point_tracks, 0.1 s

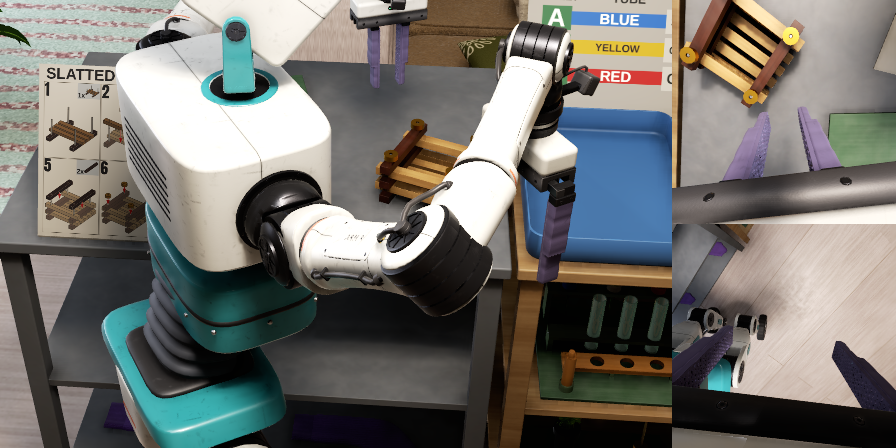R 220 19 1378, 0 80 60, 45 54 -71, 128. L 94 -267 2047, 1 80 60, -96 18 -23, 36. Base. Camera 2033, 0 -80 -60
0: (524.2, 157.1, 1.306)
1: (481.6, 206.5, 1.431)
2: (549.2, 272.8, 1.325)
10: (387.5, 17.1, 1.975)
11: (371.7, 79.1, 2.040)
12: (400.8, 74.4, 2.053)
base: (0.000, 0.000, 0.000)

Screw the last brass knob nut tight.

0: (524.5, 157.2, 1.306)
1: (481.9, 206.6, 1.431)
2: (549.5, 272.8, 1.326)
10: (379.9, 15.7, 1.972)
11: (363.8, 77.9, 2.038)
12: (393.0, 73.4, 2.051)
